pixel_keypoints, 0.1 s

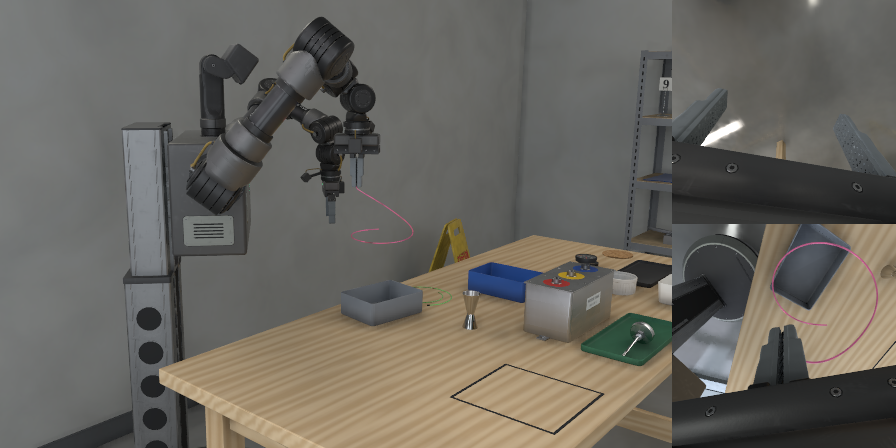R 53 -106 1802, 0 98 21, 99 3 -16, 3. L -18 -26 2358, 0 98 21, -9 -21 97, 110. Base. Camera 631, 0 -98 -21

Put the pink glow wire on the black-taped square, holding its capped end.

R520366500517437500523437501 L494433500 B500500500
